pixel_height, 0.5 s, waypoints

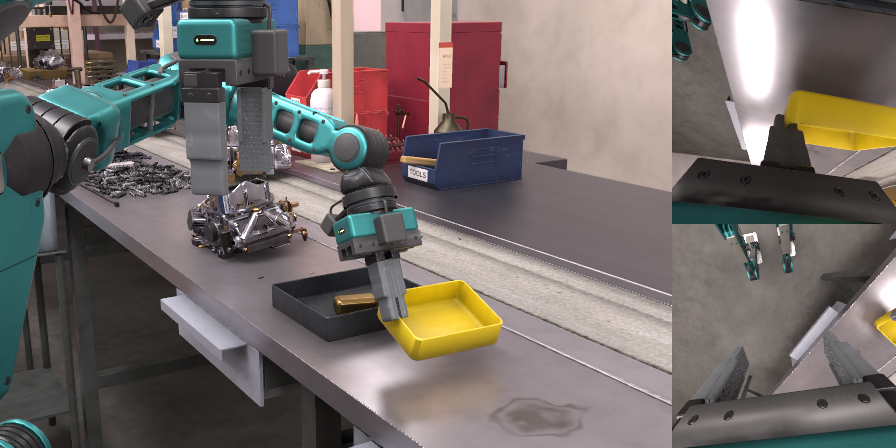R -87 130 712, 0 100 0, 26 0 97, 94. L 68 364 1002, 19 90 -39, 89 0 45, 2. Camera 437, 0 24 97, 100 1 0

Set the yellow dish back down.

R233166308 L406342043470494483498
